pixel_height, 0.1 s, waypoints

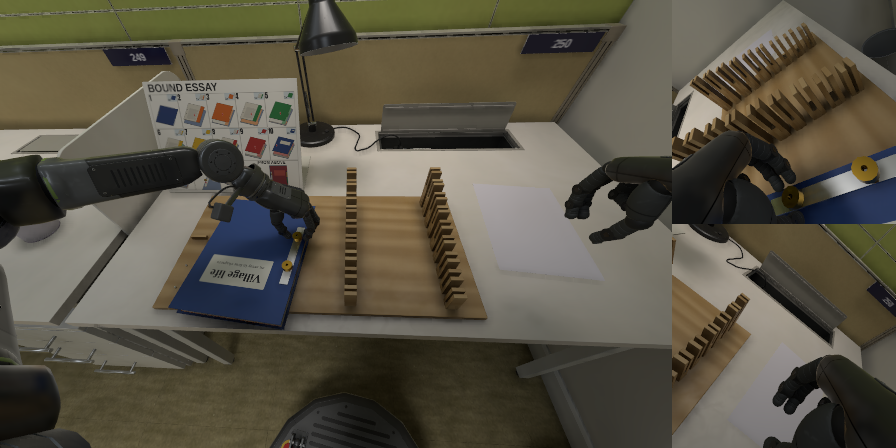R 357 283 229, 0 100 0, 5 0 100, 30, tips 15 25 124, 24 69 125, 7 69 126, -10 40 66, -21 39 59. L -106 436 343, -1 100 0, -100 -1 -6, 26, tips 15 -26 125, 24 -67 125, 6 -68 126, -10 -40 66, -21 -40 59. Base. Head 13 40. Camera 498, -3 76 65, 100 4 0

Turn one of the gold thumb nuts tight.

R589222214500500500501t500499500i500500500m500499500r500500500l500500500 L296233062500466499501t499500500i500499500m500501500r500500500l500500500 B500499500 E500500
